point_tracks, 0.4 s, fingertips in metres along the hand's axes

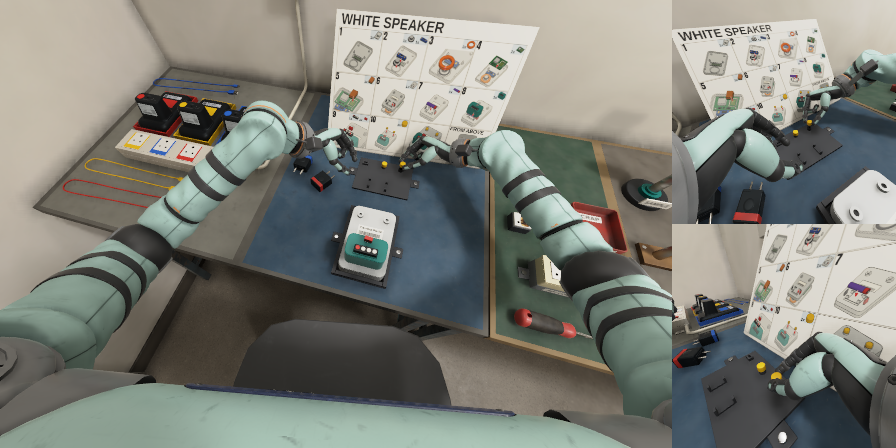R 175 -157 649, -75 46 48, -23 -86 45, 3, tips 13 27 105, 13 49 106, 6 37 55. L 31 -131 553, 58 58 58, -40 82 -42, 15, tips 13 -20 105, 13 -58 105, 5 -37 62. Base. Head 4 54. Camera 539, -1 -47 -88
0: (448.8, 132.3, 0.591)
1: (405.2, 165.1, 0.643)
2: (402.0, 158.4, 0.654)
3 thumb: (0.013, 0.027, 0.105)
4 index: (0.013, 0.049, 0.106)
5 middle: (0.006, 0.037, 0.055)
10: (314.6, 117.7, 0.483)
11: (345.9, 168.6, 0.545)
12: (352.0, 157.0, 0.560)
13 thumb: (0.013, -0.020, 0.105)
14 index: (0.013, -0.058, 0.105)
15 middle: (0.005, -0.037, 0.062)
base: (0.000, 0.000, 0.000)
head: (0.071, 0.947)

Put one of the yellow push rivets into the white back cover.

0: (451.5, 126.9, 0.577)
1: (406.4, 160.5, 0.629)
2: (403.5, 154.6, 0.638)
3 thumb: (0.013, 0.036, 0.102)
4 index: (0.014, 0.041, 0.103)
10: (301.5, 118.1, 0.514)
11: (345.5, 151.9, 0.575)
12: (345.2, 140.0, 0.591)
13 thumb: (0.013, -0.019, 0.105)
14 index: (0.013, -0.060, 0.105)
